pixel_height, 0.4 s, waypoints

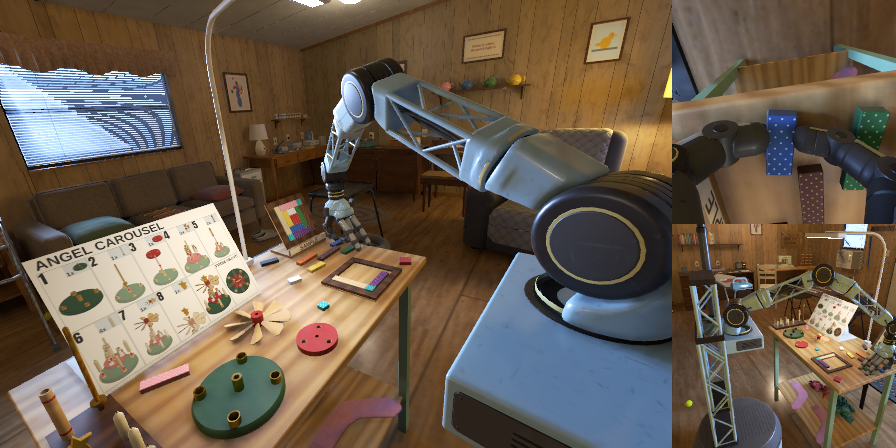R -15 482 1113, 3 100 -3, 71 -4 -70, 17, tips 0 -23 158, 30 119 162, 0 17 160, -30 121 160. Base. Camera 493, -2 35 94, 100 7 0

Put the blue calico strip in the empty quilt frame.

R339231052504499501485t500503499i500489507m500495498r500488508
